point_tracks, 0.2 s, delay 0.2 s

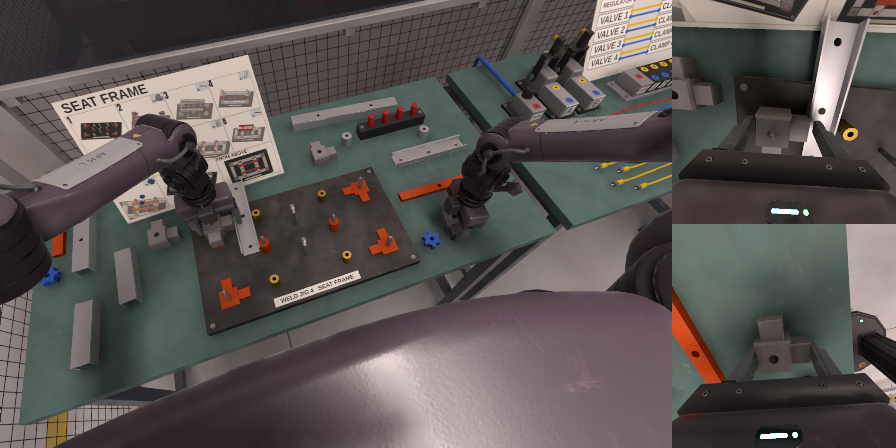R 295 1 817, 0 50 87, 16 85 -49, 68. L -281 0 783, 0 49 87, 94 -29 16, 84. Base. Head -20 60. Camera 707, 0 -50 -87
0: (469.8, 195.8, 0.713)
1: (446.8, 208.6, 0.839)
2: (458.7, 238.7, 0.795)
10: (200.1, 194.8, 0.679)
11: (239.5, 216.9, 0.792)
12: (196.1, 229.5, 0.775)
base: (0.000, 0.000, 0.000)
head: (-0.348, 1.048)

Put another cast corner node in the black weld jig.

0: (469.2, 186.9, 0.691)
1: (447.4, 202.7, 0.815)
2: (456.3, 230.1, 0.776)
10: (193.9, 185.6, 0.648)
11: (235.8, 209.8, 0.762)
12: (190.6, 223.0, 0.744)
